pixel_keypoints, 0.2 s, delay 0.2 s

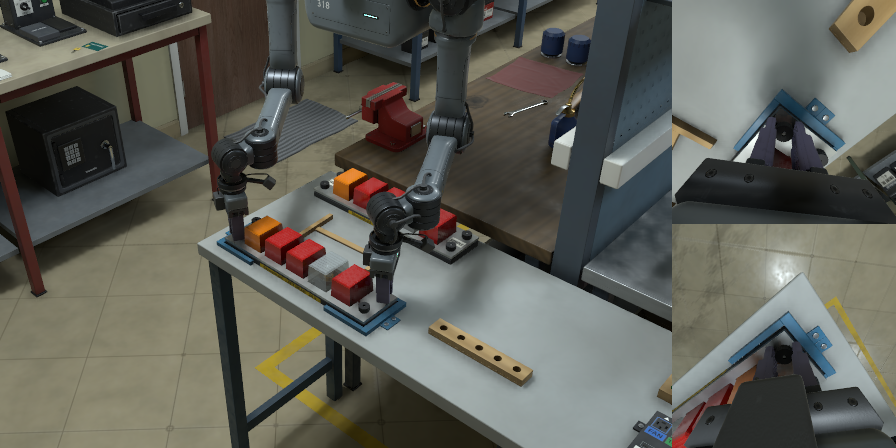R -241 18 1958, 1 83 56, -32 -53 79, 24. L 106 150 1758, 1 83 56, -24 55 -80, 24. Base. Camera 1154, -1 -83 -56

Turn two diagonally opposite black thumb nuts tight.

R397447499396515502406505497 L547535500539604506554598493 B500500500
